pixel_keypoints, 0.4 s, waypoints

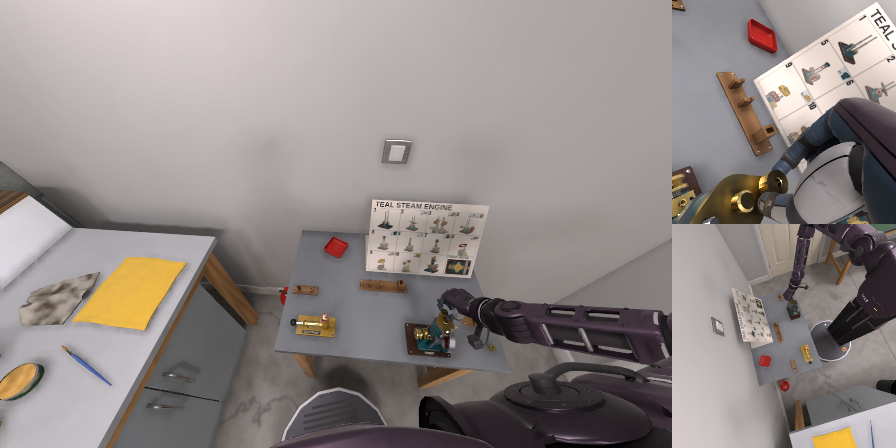R 305 247 628, 1 66 75, -43 -67 60, 6, tips 12 26 104, 13 52 105, 6 38 53, -8 34 48, -18 34 43. Base. Camera 827, 0 -66 -75

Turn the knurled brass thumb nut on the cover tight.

R625602500612637499601623501t500498500i500502500m500500500r500499500l500499500 B500500500
